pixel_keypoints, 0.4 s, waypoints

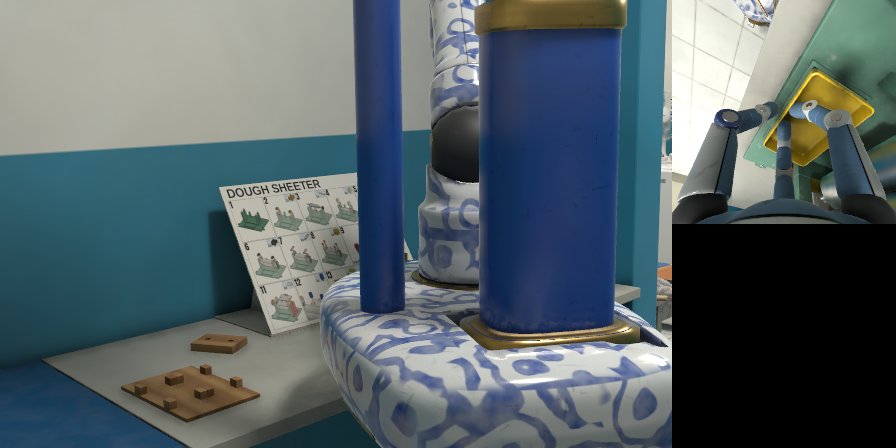R 234 166 1352, 11 98 15, -64 -5 76, 16, tips 0 -16 147, 14 8 146, -14 8 146. Base. Camera 407, -3 -99 -15

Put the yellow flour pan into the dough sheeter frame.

R623539501635640503622636500t500500500i500500500m499499500 B500500500
